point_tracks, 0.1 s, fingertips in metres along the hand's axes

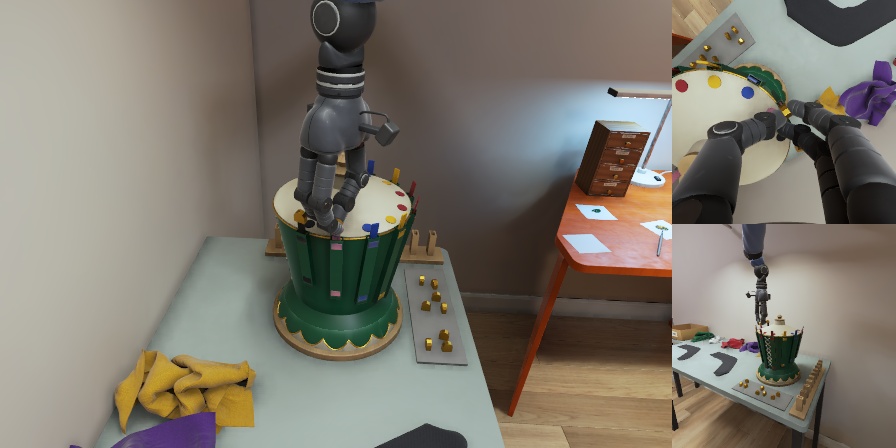R -3 -12 647, -4 86 50, -64 36 -68, 0, tips 0 -8 174, 15 13 178, -15 1 174. Base. Camera 619, 3 -85 -52
0: (336.7, 135.3, 0.587)
1: (337.2, 212.6, 0.654)
2: (328.3, 217.5, 0.640)
3 thumb: (0.000, -0.008, 0.174)
4 index: (0.015, 0.013, 0.178)
5 middle: (-0.015, 0.001, 0.174)
base: (0.000, 0.000, 0.000)

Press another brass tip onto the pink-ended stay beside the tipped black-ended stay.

0: (334.0, 135.5, 0.584)
1: (335.9, 212.4, 0.653)
2: (328.0, 217.9, 0.639)
3 thumb: (0.000, -0.010, 0.174)
4 index: (0.015, 0.015, 0.178)
5 middle: (-0.015, 0.003, 0.174)
